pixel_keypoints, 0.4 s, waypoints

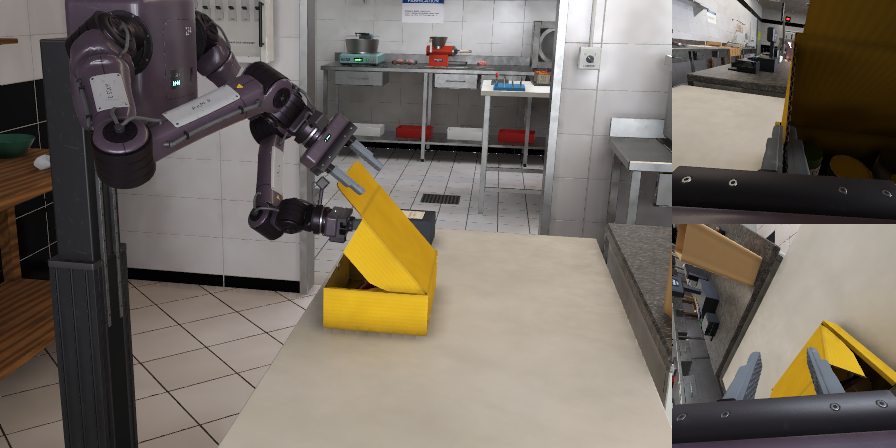R 59 -89 1498, 77 62 16, -57 77 -27, 50. L 101 8 1804, 98 13 -13, -16 23 -96, 2. Base. Camera 627, 1 -96 -27

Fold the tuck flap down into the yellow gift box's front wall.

R495349550547392556524430566 L493494500544507502545504498 B500500500
